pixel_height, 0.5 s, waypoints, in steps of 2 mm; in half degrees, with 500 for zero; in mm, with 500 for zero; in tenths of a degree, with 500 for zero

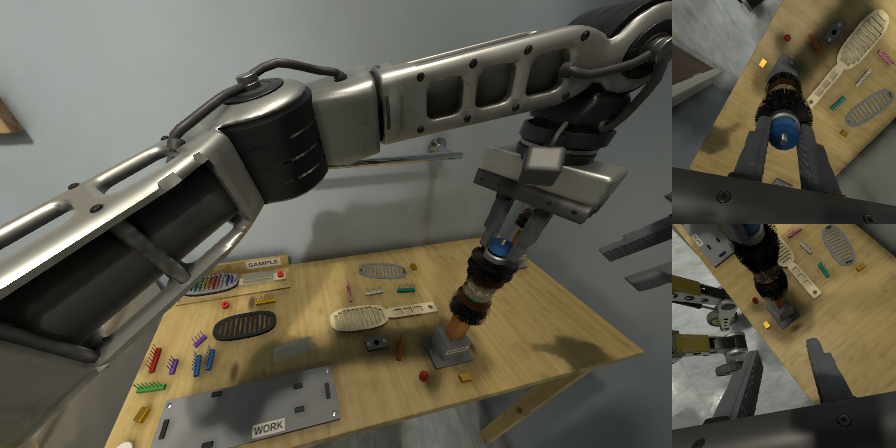R 370 211 210, -55 82 16, 28 0 96, 42. L 225 203 240, 0 100 0, -53 0 85, 26. Base. Camera 1247, 0 58 82, 100 0 0

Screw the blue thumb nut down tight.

R628264518 L502242522500494500515 B500500500
